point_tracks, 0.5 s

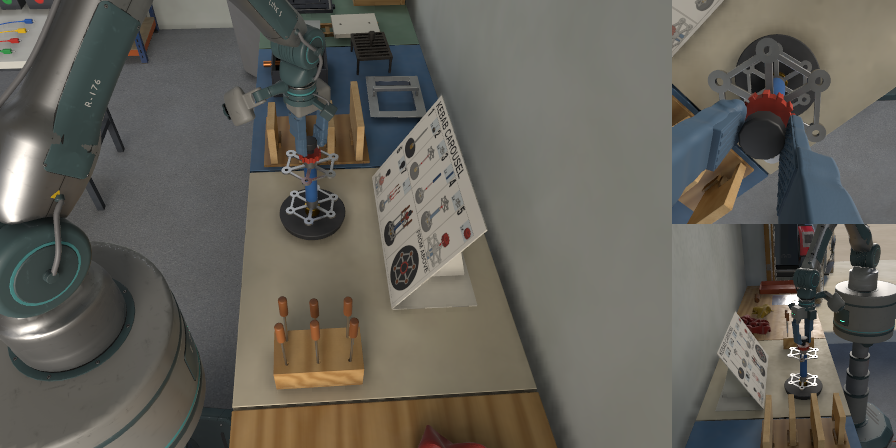R -71 -168 1081, -1 64 77, -80 45 -39, 32. Base. Camera 944, 1 -66 -75
0: (300.1, 101.4, 0.988)
1: (312.2, 142.1, 1.091)
2: (292.6, 151.3, 1.070)
base: (0.000, 0.000, 0.000)

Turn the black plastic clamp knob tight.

0: (299.7, 99.2, 0.992)
1: (311.4, 143.1, 1.088)
2: (292.6, 146.0, 1.081)
